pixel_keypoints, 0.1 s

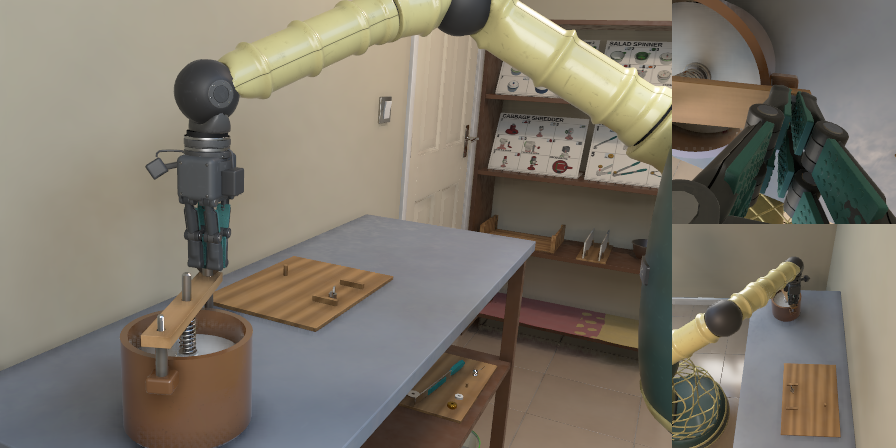R -184 46 937, -4 97 24, 26 -22 94, 4. Base. Camera 484, 4 -97 -24

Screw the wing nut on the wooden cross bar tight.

R372422498364547499380543497 B500500500
